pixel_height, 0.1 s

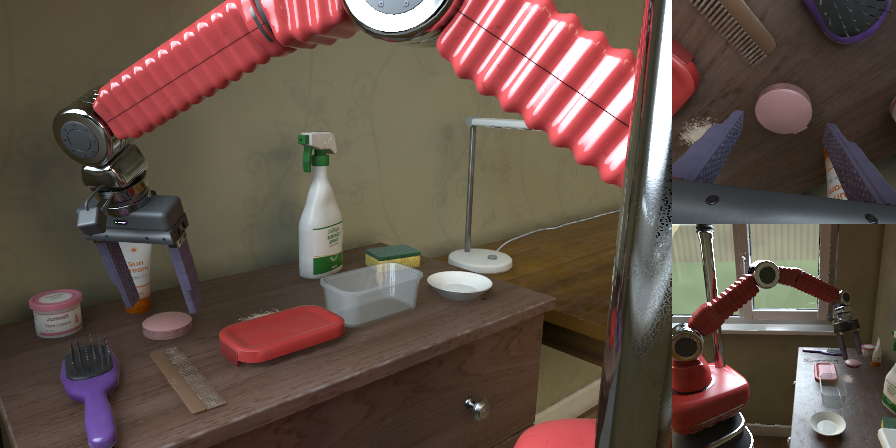R -253 297 778, 10 93 35, -97 1 24, 90. Camera 349, 0 23 97, 100 1 0

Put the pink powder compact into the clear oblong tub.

R161299050500500500500
